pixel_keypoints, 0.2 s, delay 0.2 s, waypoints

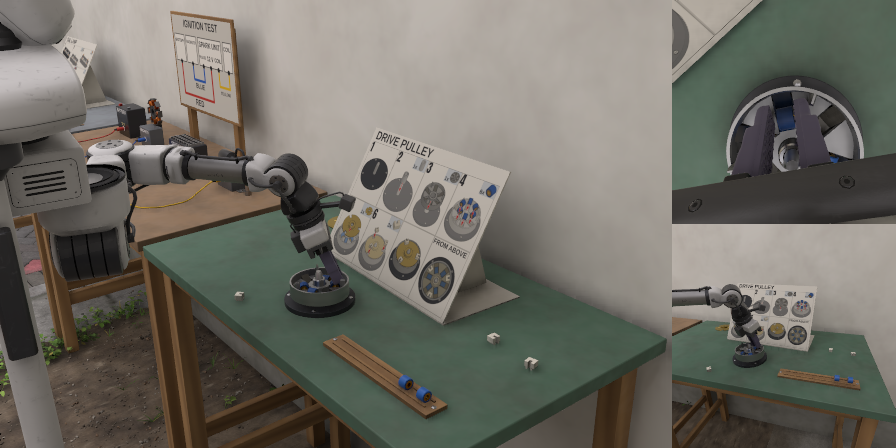R 0 98 1447, 41 84 36, 9 36 -93, 18. Base. Camera 676, -4 -93 -37

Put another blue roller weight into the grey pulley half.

R477467466502541468505553467 B500499500
